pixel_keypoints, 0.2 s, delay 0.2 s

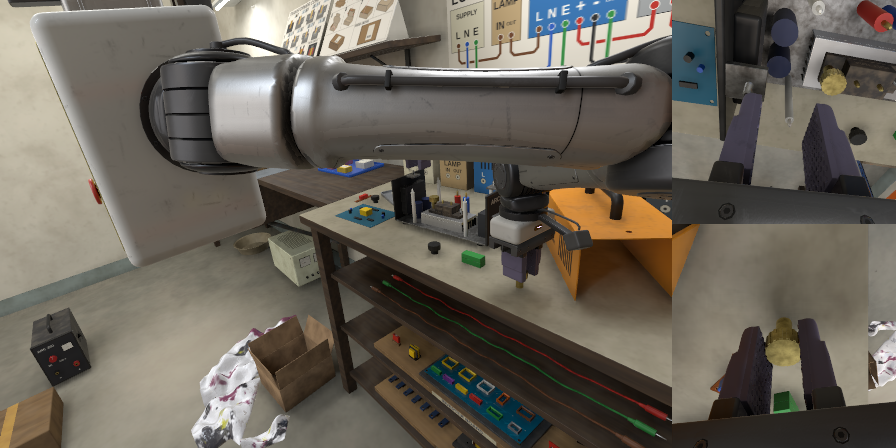R 320 78 617, 16 91 37, -87 31 -39, 22. L 215 -160 932, 16 92 37, 58 21 -78, 32. Base. Camera 395, -16 -92 -37

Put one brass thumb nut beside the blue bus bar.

R685477506686569499678575513 L592356463598431460591424470 B500500500
